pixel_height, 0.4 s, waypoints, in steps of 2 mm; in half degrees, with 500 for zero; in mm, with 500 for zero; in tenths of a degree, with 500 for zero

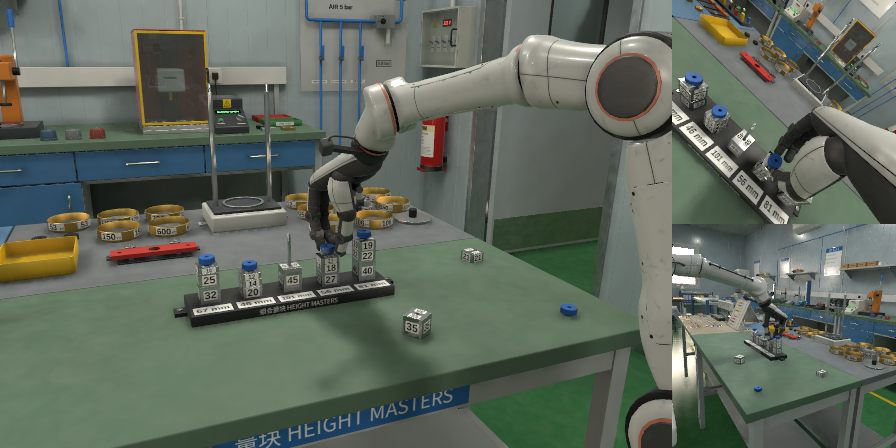R -3 340 1006, 1 100 -2, -55 2 83, 25, tips 21 44 176, 34 90 178, 9 89 177, -14 61 79, -31 59 72. Base. Camera 1219, 0 29 96, 100 -1 0

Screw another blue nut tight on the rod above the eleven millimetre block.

R321241440501500500502t500499500i500501500m500501500r501498506l500498505 B500500500
